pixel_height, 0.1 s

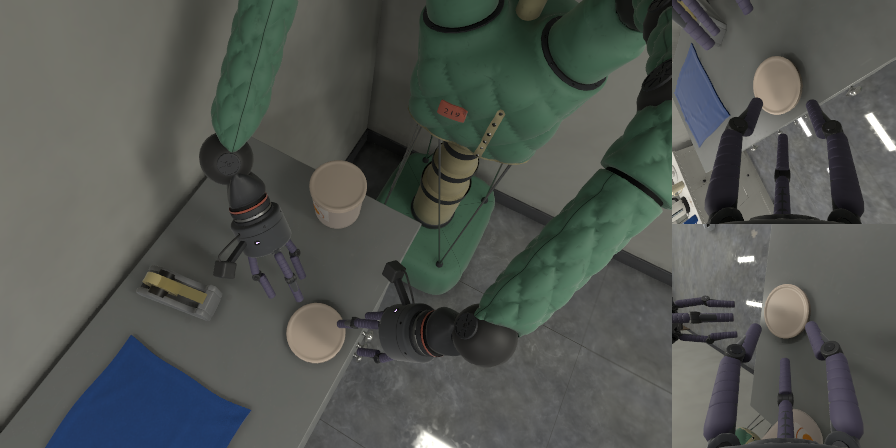R -73 725 205, 33 75 -57, -94 27 -19, 58. L 46 742 134, -58 80 16, 60 29 74, 57. Camera 824, 1 91 41, 100 -1 0

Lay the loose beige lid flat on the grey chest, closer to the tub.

R293296068513493501500 L349334065498506496500
